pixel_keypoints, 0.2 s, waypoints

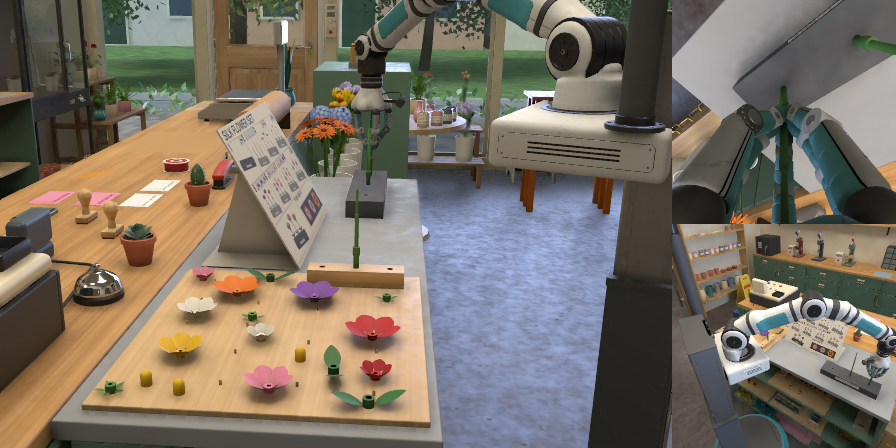R 94 -216 1974, 0 96 26, -100 -2 8, 3, tips 0 -9 147, 8 -3 148, 6 7 150, -6 8 147, -9 -3 148. Base. Camera 484, 1 -96 -29

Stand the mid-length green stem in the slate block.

R534318501537385501531385501t500507496i485505491m494487492r505494495l510502495 B500500500
